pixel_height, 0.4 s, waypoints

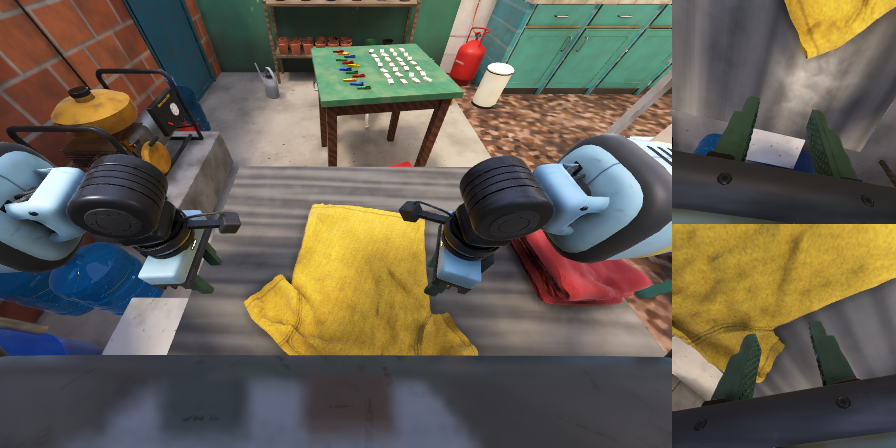R 180 392 164, -1 100 -2, 35 2 94, 45. L -234 391 169, 0 100 0, 4 0 -100, 45. Base. Head 0 54. Camera 504, 0 81 59, 100 0 0

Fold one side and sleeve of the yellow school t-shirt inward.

R405250110501532499497 L229272104500478500494 E500499
